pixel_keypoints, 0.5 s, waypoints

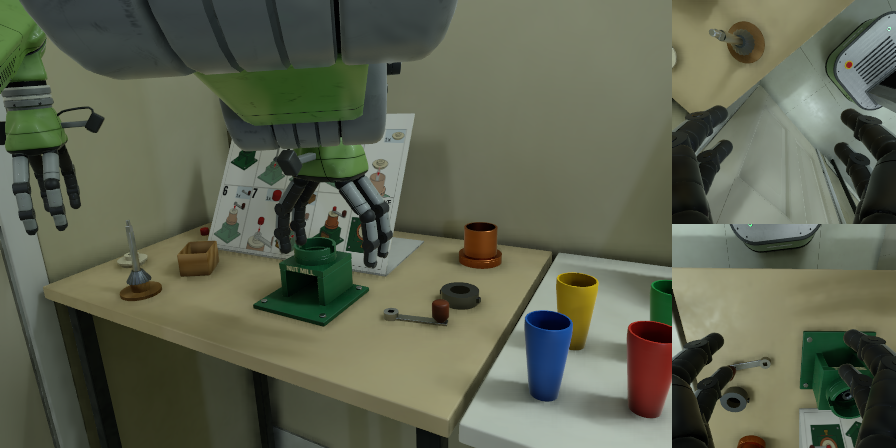R -4 28 662, 5 96 29, -86 -10 50, 109, tips 18 -63 147, 18 63 147, -18 63 147, -18 -60 147. L -414 -18 752, 6 95 30, 30 27 -91, 103, tips 18 60 147, 18 -60 147, -18 -59 147, -18 60 147. Base. Camera 1160, -6 -95 -30

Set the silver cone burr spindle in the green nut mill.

R548417562586554568519537552t500513500i500487500m500487500r500507500 L223357536219489551259463520t500487500i500514500m500514500r500486500
